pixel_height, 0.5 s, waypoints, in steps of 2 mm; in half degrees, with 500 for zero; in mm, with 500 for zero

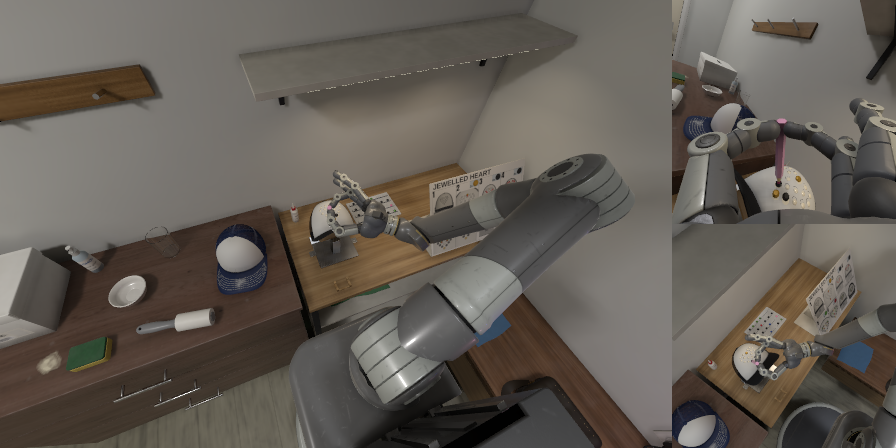R -18 613 527, -96 -13 27, 29 -42 86, 3, tips 0 -17 158, 30 94 176, 0 9 161, -30 95 177. Camera 1709, 0 80 60, 100 0 0

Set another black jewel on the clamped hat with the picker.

R331204553499501499497t500507497m500486491
